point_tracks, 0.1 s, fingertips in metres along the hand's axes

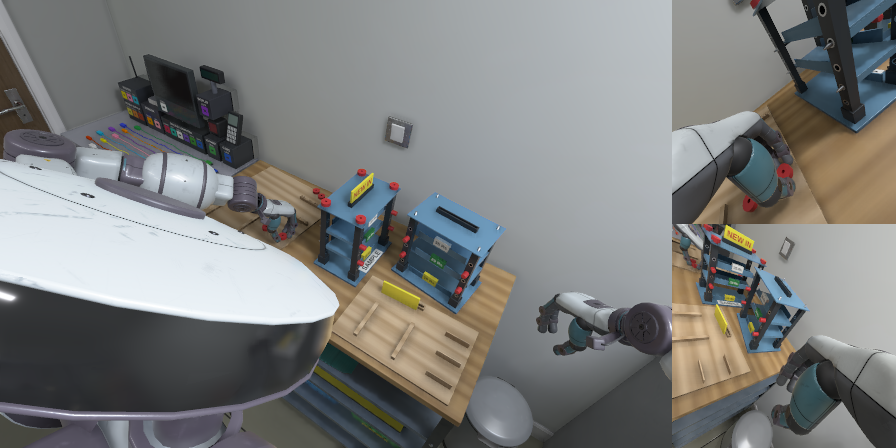R 486 252 792, -5 73 68, -3 -68 73, 31, tips 22 32 153, 33 84 154, 9 83 154. L -182 36 1213, -5 73 68, -69 46 -56, 19, tips 22 -37 153, 34 -76 155, 8 -77 154. Base. Camera 890, 5 -74 -67
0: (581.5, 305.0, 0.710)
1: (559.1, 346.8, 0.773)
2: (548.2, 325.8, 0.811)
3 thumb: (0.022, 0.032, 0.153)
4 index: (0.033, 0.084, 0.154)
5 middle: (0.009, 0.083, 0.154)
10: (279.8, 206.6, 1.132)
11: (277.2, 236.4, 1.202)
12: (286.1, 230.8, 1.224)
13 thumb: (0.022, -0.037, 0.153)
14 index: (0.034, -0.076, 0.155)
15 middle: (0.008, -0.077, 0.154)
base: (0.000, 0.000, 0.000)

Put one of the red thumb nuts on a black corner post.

0: (581.6, 305.3, 0.710)
1: (559.1, 346.9, 0.773)
2: (548.3, 326.1, 0.810)
4 index: (0.033, 0.083, 0.154)
10: (279.5, 202.0, 1.119)
11: (278.6, 231.2, 1.194)
12: (284.2, 227.8, 1.207)
13 thumb: (0.022, -0.046, 0.151)
14 index: (0.033, -0.070, 0.153)
15 middle: (0.008, -0.071, 0.152)
